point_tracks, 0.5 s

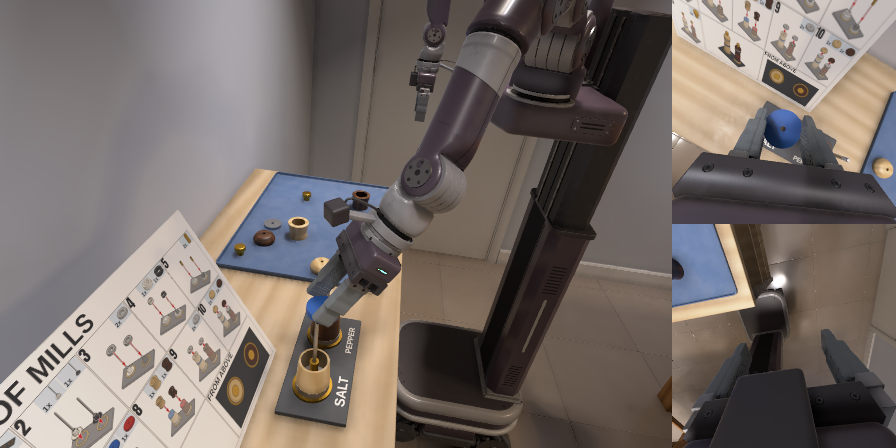R 257 -343 1297, -7 85 52, 15 -51 85, 94. L -19 109 589, -62 72 32, -20 -53 82, 44. Base. Camera 1431, 8 -85 -52
0: (426.0, 70.8, 1.234)
1: (419.0, 116.8, 1.248)
2: (418.5, 106.3, 1.345)
10: (377.1, 240.7, 0.551)
11: (317.4, 286.3, 0.616)
12: (325.2, 317.7, 0.563)
base: (0.000, 0.000, 0.000)

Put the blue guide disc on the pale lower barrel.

0: (426.1, 70.8, 1.235)
1: (419.1, 116.7, 1.249)
2: (418.5, 106.4, 1.346)
10: (372.6, 252.5, 0.557)
11: (314.2, 298.8, 0.617)
12: (320.5, 325.8, 0.572)
